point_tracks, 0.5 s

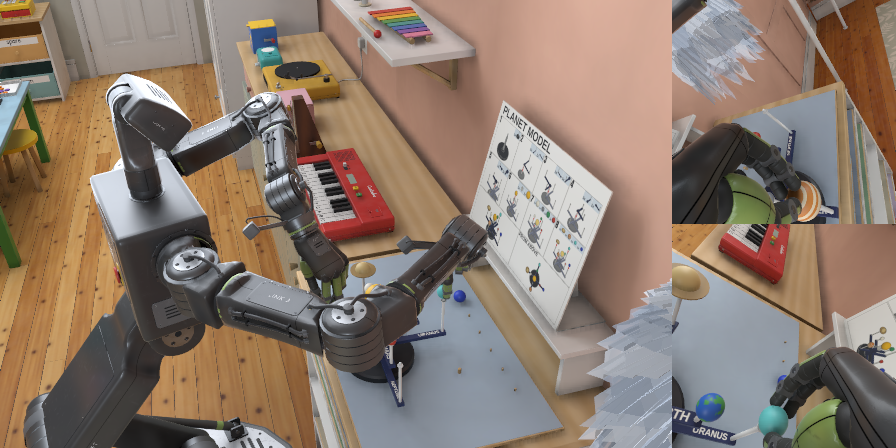R 223 129 1353, 5 83 55, 3 -55 83, 20, tips 14 28 124, 23 64 125, 6 62 125, -10 43 56, -22 42 51. L -27 151 1304, 6 84 54, -68 -37 64, 4, tips 15 -38 124, 24 -56 125, 6 -56 125, -10 -40 66, -22 -39 60. Base. Camera 1802, -5 -84 -54
0: (446.6, 237.8, 1.287)
1: (445.3, 292.4, 1.336)
2: (443.3, 280.0, 1.369)
3: (0.014, 0.028, 0.124)
4: (0.023, 0.064, 0.125)
5: (0.006, 0.062, 0.125)
6: (-0.010, 0.043, 0.056)
7: (-0.022, 0.042, 0.051)
10: (317.2, 249.9, 1.239)
11: (317.5, 297.1, 1.312)
12: (325.5, 302.4, 1.297)
13: (0.015, -0.038, 0.124)
14: (0.024, -0.056, 0.125)
15: (0.006, -0.056, 0.125)
16: (-0.010, -0.040, 0.066)
17: (-0.022, -0.039, 0.060)
base: (0.000, 0.000, 0.000)

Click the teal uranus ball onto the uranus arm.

0: (446.7, 236.8, 1.286)
1: (444.8, 289.3, 1.341)
2: (443.5, 281.5, 1.362)
3: (0.016, 0.041, 0.120)
4: (0.022, 0.056, 0.123)
5: (0.006, 0.055, 0.122)
6: (-0.010, 0.042, 0.056)
7: (-0.021, 0.041, 0.051)
10: (317.5, 249.9, 1.239)
11: (317.8, 297.1, 1.312)
12: (325.8, 302.5, 1.297)
13: (0.015, -0.037, 0.125)
15: (0.007, -0.056, 0.126)
16: (-0.010, -0.040, 0.065)
17: (-0.021, -0.039, 0.059)
